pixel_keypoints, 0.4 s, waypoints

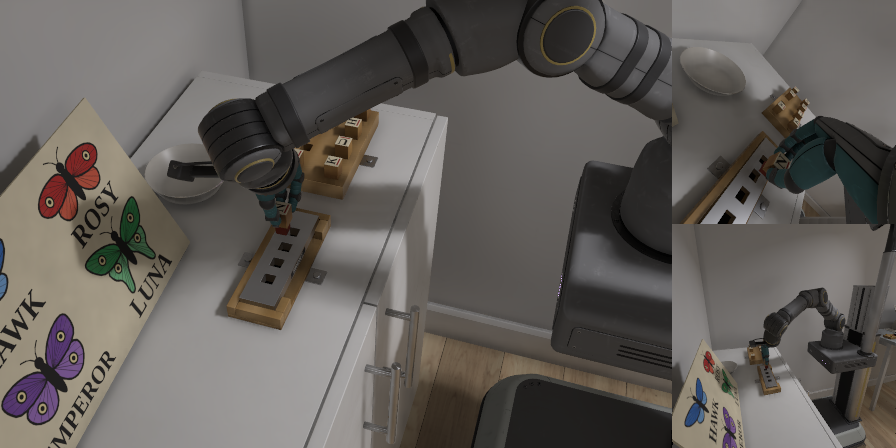R -67 -16 940, 1 72 70, 31 -67 68, 15, tips 13 25 104, 17 52 105, 3 53 105. Base. Camera 728, -1 -72 -70

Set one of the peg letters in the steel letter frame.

R438374512441500515447484505t501516495i499490497m500495498 B500500500
